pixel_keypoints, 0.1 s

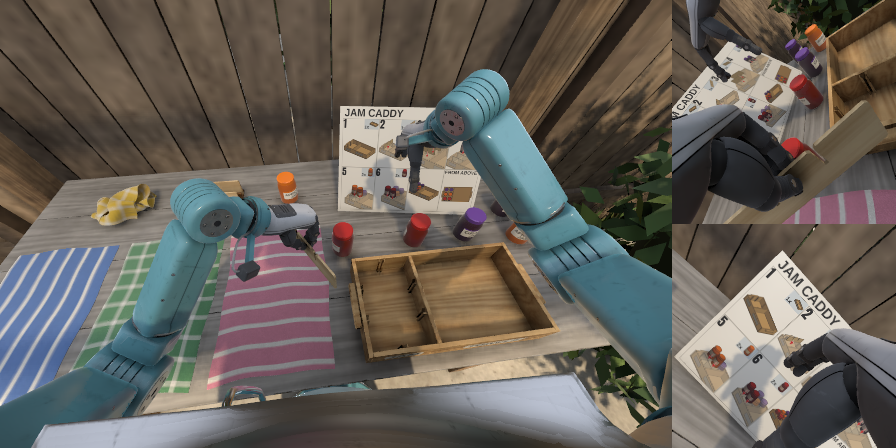R 160 -125 549, 0 60 80, -8 -80 60, 96, tips 15 -12 123, 21 106 124, 4 106 125. L -63 41 505, 9 55 83, -79 55 -28, 0, tips 15 -40 124, 21 -53 125, 4 -53 125. Base. Camera 1395, 0 -60 -80

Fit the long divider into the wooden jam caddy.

R584342499 L455476498465532499473524499t504469484i498520490m501512494 B493502462
